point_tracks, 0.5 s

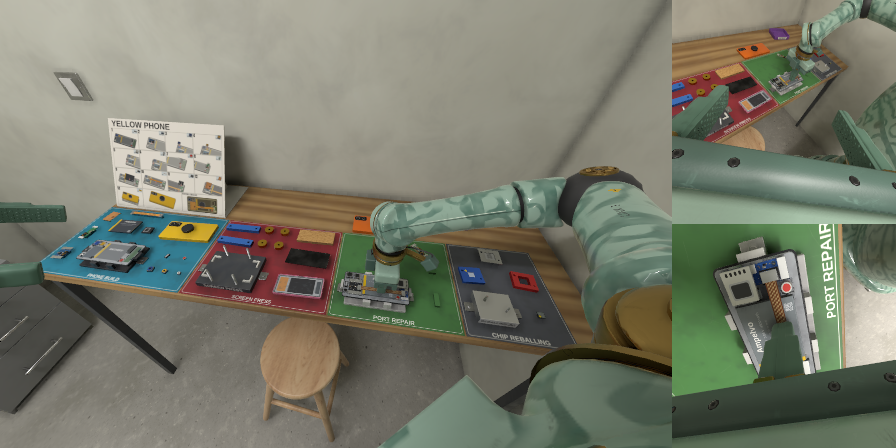R 110 154 613, 0 74 67, -16 66 -73, 0. L -322 17 275, 79 -2 61, 54 49 -68, 110. Base. Camera 568, 0 -74 -67
0: (387.2, 253.6, 0.533)
1: (380.6, 282.9, 0.620)
2: (380.4, 289.9, 0.606)
10: (-188.2, 247.7, 0.202)
11: (20.1, 276.7, 0.231)
12: (52.0, 210.9, 0.319)
base: (0.000, 0.000, 0.000)

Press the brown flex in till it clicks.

0: (386.8, 253.5, 0.535)
1: (380.4, 280.0, 0.629)
2: (380.0, 292.2, 0.603)
10: (-185.3, 246.9, 0.203)
11: (21.4, 275.9, 0.232)
12: (52.9, 210.7, 0.320)
base: (0.000, 0.000, 0.001)
